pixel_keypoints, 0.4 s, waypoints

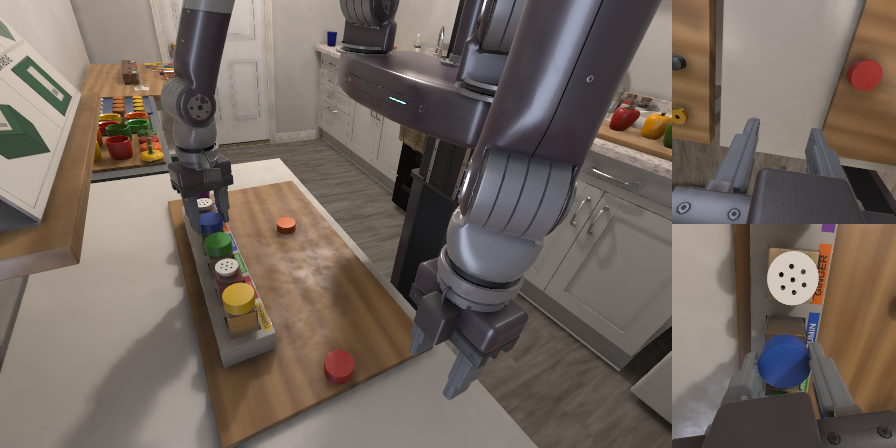R -248 -9 643, -7 82 57, 73 -35 59, 46. L 117 158 372, -7 82 56, -47 -53 71, 47. Base. Camera 495, 7 -82 -57

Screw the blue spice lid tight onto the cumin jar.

R364408503360488540388496467 L633594500 B500500500
